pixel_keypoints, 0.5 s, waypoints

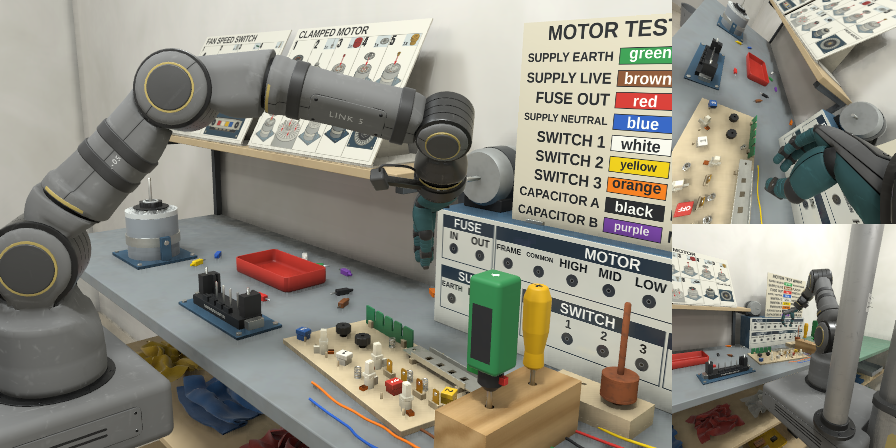R 123 46 897, 0 97 23, 9 -23 97, 18, tips 13 24 105, 20 55 106, 5 55 105. Base. Camera 442, 0 -97 -23

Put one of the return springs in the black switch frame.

R557531639563647638547633632t500500500i500500500m500500500 B500500500
